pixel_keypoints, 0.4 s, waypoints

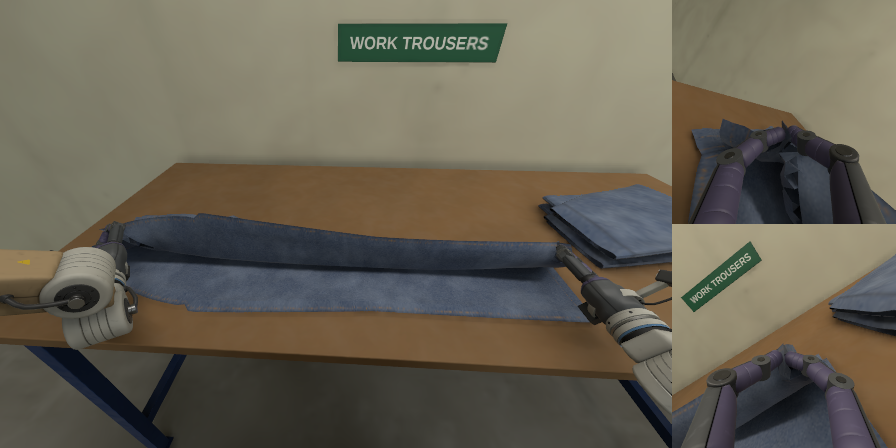R 437 55 519, 6 -58 81, 82 50 29, 0, tips 0 -9 143, 0 7 143. L -470 20 561, -53 -51 68, 61 -79 -12, 0, tips 0 10 145, 0 -6 144. Base. Head 3 35. Camera 1238, 0 -81 -58

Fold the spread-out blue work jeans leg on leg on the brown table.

R774617500724537500730544500t500526484i500463473 L268566501274507500269518500t500469480i500539469 B500500500 E500500
